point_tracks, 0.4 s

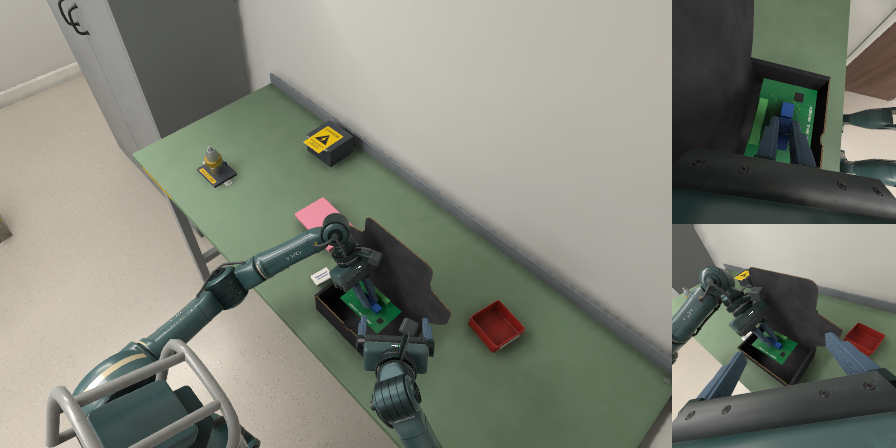R 116 198 924, 10 -36 93, 99 3 -10, 110. L 82 186 1142, 40 84 38, -74 54 -41, 16. Base. Camera 1136, 0 -61 -79
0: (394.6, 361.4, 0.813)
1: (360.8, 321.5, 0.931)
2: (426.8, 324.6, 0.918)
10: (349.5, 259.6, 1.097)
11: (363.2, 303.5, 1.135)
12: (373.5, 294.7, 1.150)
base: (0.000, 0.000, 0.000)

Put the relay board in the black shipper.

0: (394.4, 361.4, 0.813)
1: (360.6, 321.5, 0.931)
2: (426.6, 324.5, 0.918)
10: (349.1, 260.7, 1.104)
11: (363.6, 303.5, 1.143)
12: (372.2, 296.2, 1.155)
